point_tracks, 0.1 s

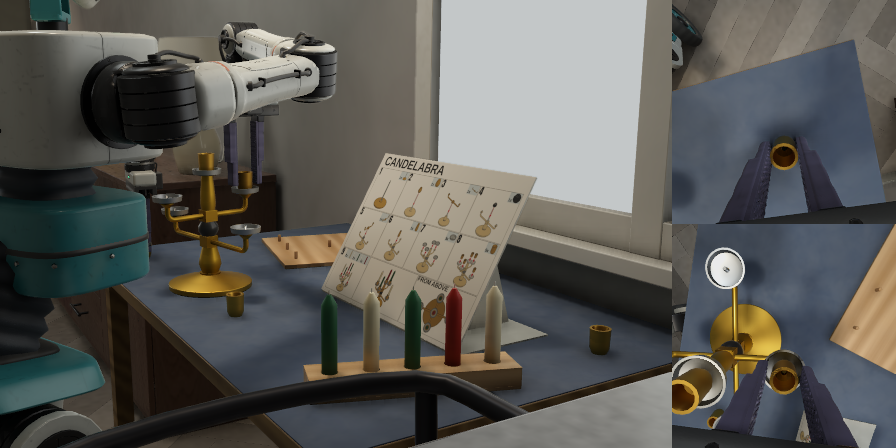R -174 -88 1481, 0 98 20, 82 -11 55, 39. L -420 46 1695, 1 98 19, -38 -18 91, 29. Base. Camera 401, 0 -98 -19
0: (242.3, 113.9, 1.458)
1: (230.0, 178.4, 1.465)
2: (257.5, 175.9, 1.498)
10: (140.1, 189.6, 1.671)
11: (141.4, 241.7, 1.717)
12: (144.9, 246.2, 1.673)
base: (0.000, 0.000, 0.000)

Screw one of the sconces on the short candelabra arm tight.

0: (242.8, 114.0, 1.458)
1: (235.1, 179.2, 1.457)
2: (253.0, 175.4, 1.508)
10: (140.0, 190.6, 1.672)
11: (142.3, 244.0, 1.704)
12: (143.7, 245.8, 1.686)
